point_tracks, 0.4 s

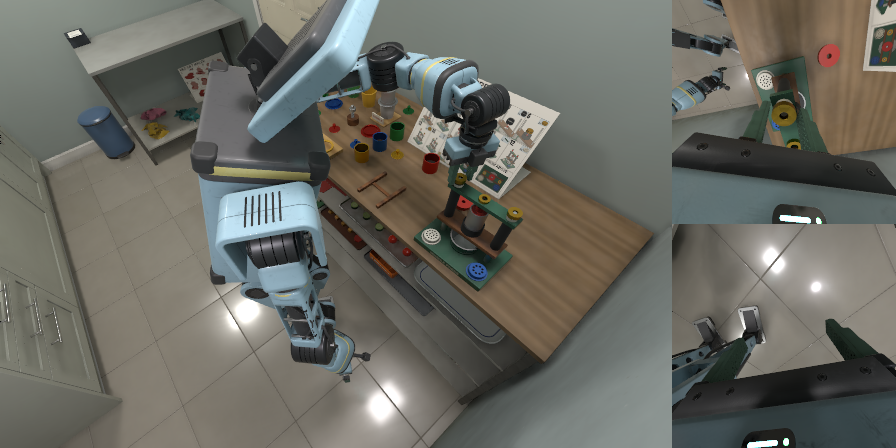R 36 549 1243, 8 59 80, 13 79 -60, 110. L 323 -122 821, 7 59 80, 97 -23 8, 38. Base. Camera 1716, -8 -60 -80
0: (342.2, 354.7, 1.147)
1: (341.8, 345.8, 1.282)
2: (346.5, 380.7, 1.204)
10: (472.1, 138.8, 0.725)
11: (470.0, 173.7, 0.824)
12: (448.9, 178.6, 0.819)
base: (0.000, 0.000, 0.000)

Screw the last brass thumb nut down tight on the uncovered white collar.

10: (472.2, 138.5, 0.725)
11: (469.9, 173.2, 0.824)
12: (449.2, 178.6, 0.818)
